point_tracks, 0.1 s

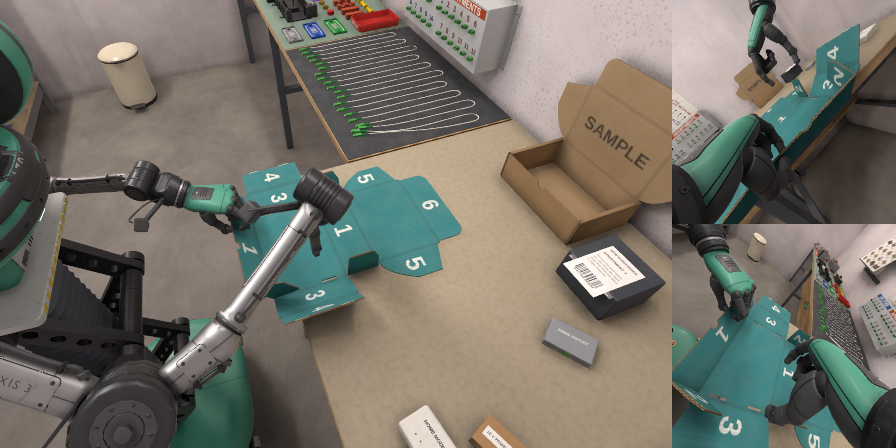R -44 15 731, 4 65 76, -20 -74 64, 47, tips 15 4 123, 15 89 124, 6 44 74, -10 40 65, -22 39 59. L -204 14 859, 44 59 68, -90 26 37, 0, tips 18 -36 106, 19 -53 108, 6 -45 63, -10 -43 56, -22 -42 51. Base. Camera 693, -4 -65 -76
0: (305.1, 184.6, 0.640)
1: (314.3, 245.2, 0.709)
2: (308.6, 217.9, 0.752)
3: (0.015, 0.004, 0.123)
4: (0.015, 0.089, 0.124)
5: (0.006, 0.044, 0.074)
6: (-0.010, 0.040, 0.065)
7: (-0.022, 0.039, 0.059)
10: (205.3, 194.5, 0.778)
11: (238.2, 230.4, 0.863)
12: (245.6, 228.2, 0.856)
13: (0.018, -0.036, 0.106)
14: (0.019, -0.053, 0.108)
15: (0.006, -0.045, 0.063)
16: (-0.010, -0.043, 0.056)
17: (-0.022, -0.042, 0.051)
base: (0.000, 0.000, 0.000)

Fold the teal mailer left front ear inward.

0: (302.7, 187.5, 0.683)
1: (312.0, 244.0, 0.753)
2: (305.7, 218.3, 0.796)
4: (0.015, 0.089, 0.123)
7: (-0.021, 0.039, 0.059)
10: (205.6, 194.7, 0.779)
11: (238.2, 230.6, 0.864)
12: (245.7, 228.4, 0.856)
13: (0.019, -0.045, 0.101)
14: (0.021, -0.043, 0.102)
15: (0.006, -0.044, 0.062)
17: (-0.021, -0.041, 0.052)
